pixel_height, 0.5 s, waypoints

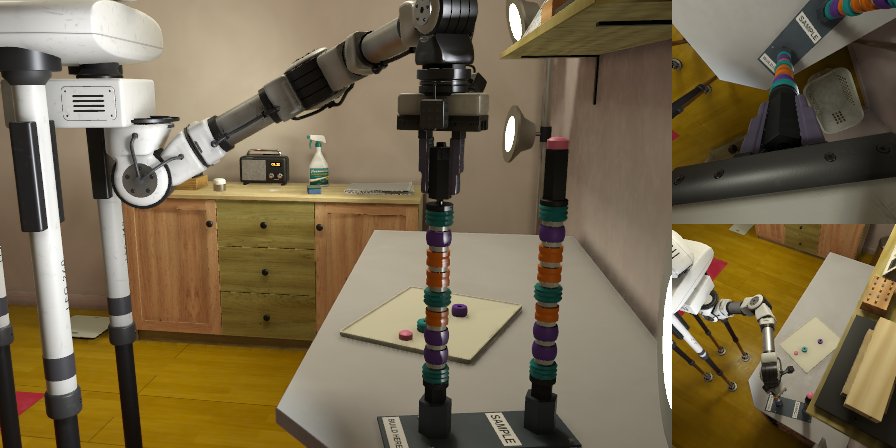R 140 129 854, 0 100 0, 89 0 -46, 27. Base. Camera 499, 0 21 98, 100 1 0

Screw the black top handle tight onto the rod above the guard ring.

R439184370500621500473 B500500500
